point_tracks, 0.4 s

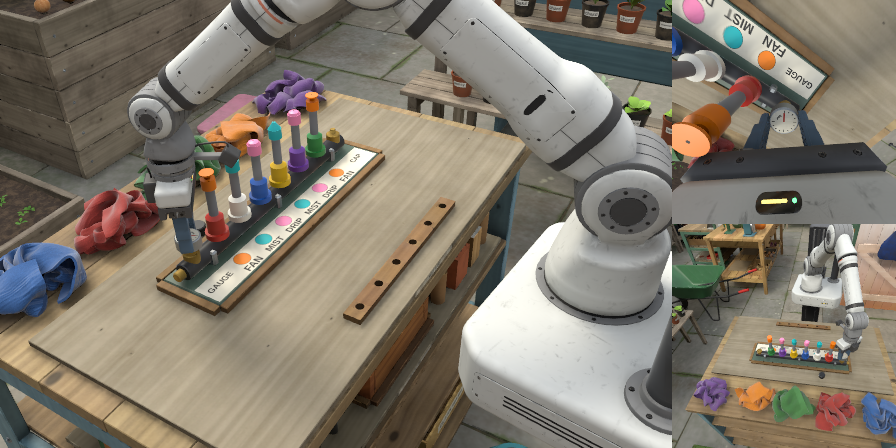R -234 18 1066, 3 79 61, 11 60 -79, 40. Base. Camera 752, -4 -80 -61
0: (172.8, 170.6, 0.994)
1: (187.6, 223.2, 1.090)
2: (185.0, 246.7, 1.042)
base: (0.000, 0.000, 0.000)

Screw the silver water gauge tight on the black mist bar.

0: (172.9, 170.9, 0.994)
1: (172.4, 225.9, 1.087)
2: (201.3, 245.1, 1.045)
